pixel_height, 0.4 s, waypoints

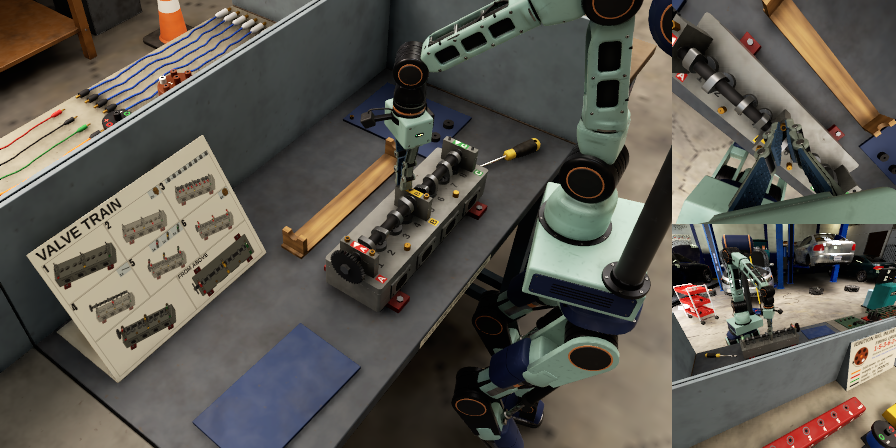R 146 972 1077, 2 100 -1, -39 1 92, 9. Base. Camera 1140, 0 72 70, 100 0 0

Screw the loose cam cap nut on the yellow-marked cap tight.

R401178168500499501515 B500500500
